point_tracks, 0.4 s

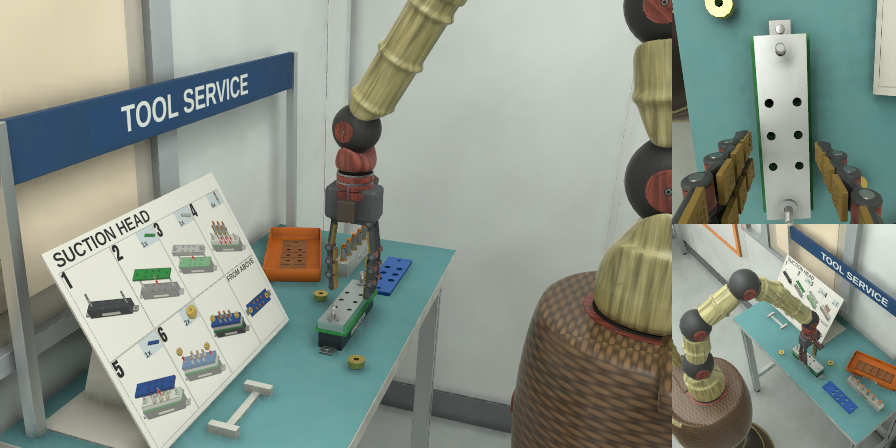R 28 102 1266, -2 94 34, -94 -14 32, 55. Base. Camera 605, 3 -94 -34
0: (352.7, 216.9, 1.226)
1: (370.7, 283.6, 1.254)
2: (330.8, 276.8, 1.278)
base: (0.000, 0.000, 0.000)

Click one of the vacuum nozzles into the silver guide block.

0: (351.5, 210.9, 1.233)
1: (360.3, 276.2, 1.266)
2: (339.1, 272.0, 1.281)
